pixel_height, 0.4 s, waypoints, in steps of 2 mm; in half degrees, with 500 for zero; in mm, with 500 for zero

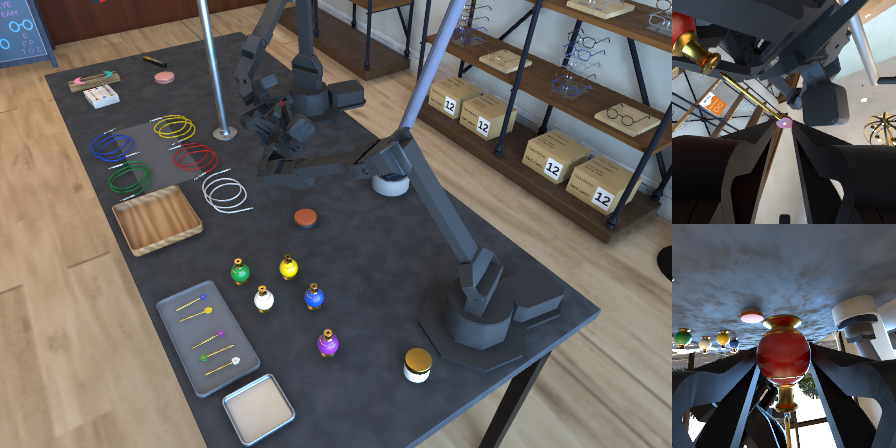R -125 677 1056, 57 54 -61, 76 -6 65, 36. L -129 578 1046, 7 -29 96, -70 -70 -16, 14. Camera 1590, 0 68 74, 100 0 0

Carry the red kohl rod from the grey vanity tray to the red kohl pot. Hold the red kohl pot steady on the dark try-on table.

R286138456500502500490 L281107503500499500497
